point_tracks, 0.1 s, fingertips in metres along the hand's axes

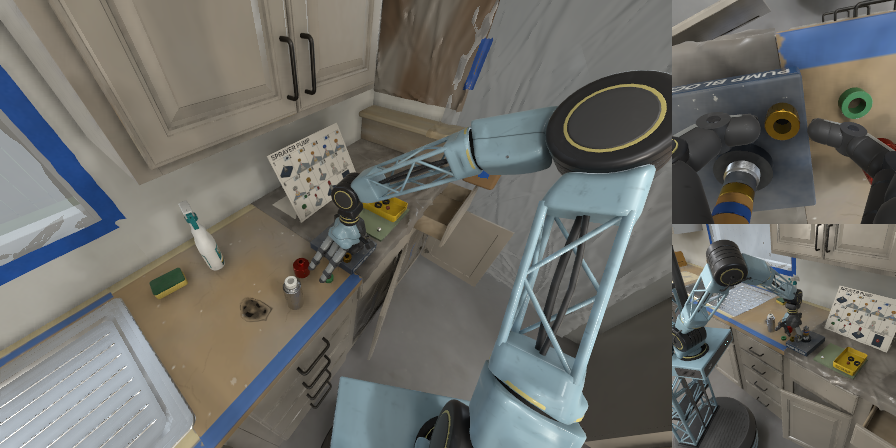R 38 113 846, -1 72 69, -79 42 -45, 41, tips 0 -33 158, 30 124 157, 0 31 161, -30 125 157. Base. Head 10 44. Camera 1640, 0 -72 -70
0: (347.3, 231.6, 0.762)
1: (352.5, 251.4, 0.859)
2: (339.1, 259.9, 0.832)
3 thumb: (0.000, -0.033, 0.158)
4 index: (0.030, 0.124, 0.157)
5 middle: (0.000, 0.031, 0.161)
6 ring: (-0.030, 0.125, 0.157)
base: (0.000, 0.000, 0.000)
head: (0.167, 0.770)

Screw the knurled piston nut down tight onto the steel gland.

0: (347.2, 233.6, 0.769)
1: (351.7, 253.4, 0.864)
2: (339.7, 261.0, 0.840)
3 thumb: (0.000, -0.029, 0.158)
4 index: (0.030, 0.124, 0.158)
5 middle: (0.000, 0.027, 0.160)
